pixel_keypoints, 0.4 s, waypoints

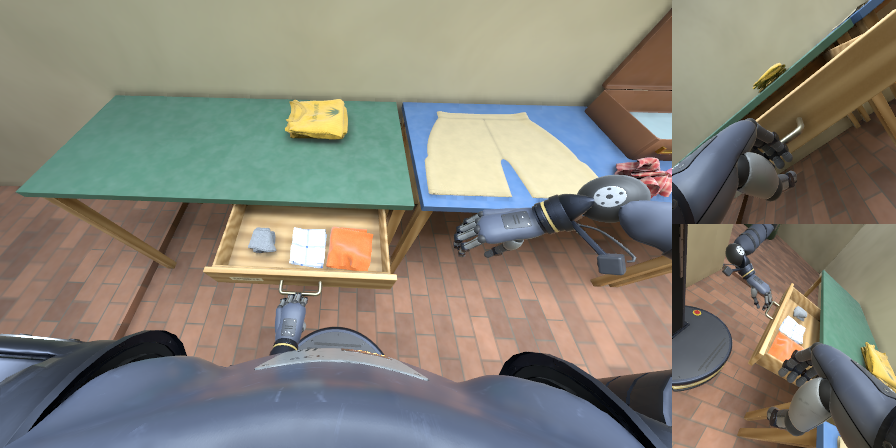R 320 65 513, 1 53 85, -99 -12 8, 44, tips 14 18 124, 21 76 125, 4 76 125, -13 77 122, -28 79 109. L -99 248 668, 3 7 100, -5 100 -6, 11, tips 15 -33 125, 21 -60 125, 4 -58 125, -12 -61 122, -28 -63 109. Base. Head 3 58. Camera 1401, 0 -53 -85

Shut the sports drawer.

R672499501653543501622538500t500500500i500500500r500500500l500500500 L460627527467618522468598523t500500500i500500500m500497501r500500500l500500500 B500500500 E499500
